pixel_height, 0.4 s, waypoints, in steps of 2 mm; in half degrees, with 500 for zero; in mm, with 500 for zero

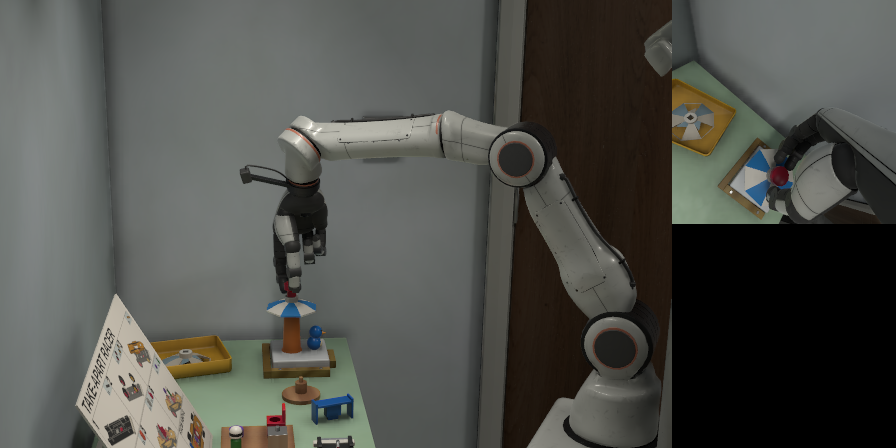R -82 651 1931, 7 94 -33, -17 33 93, 37, tips 21 38 176, 33 95 178, 9 96 178, -14 57 94, -30 55 84. Camera 1581, 0 26 96, 100 -1 0

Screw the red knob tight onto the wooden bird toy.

R291281466517413513499t500499500m500500499r500500500l500500500
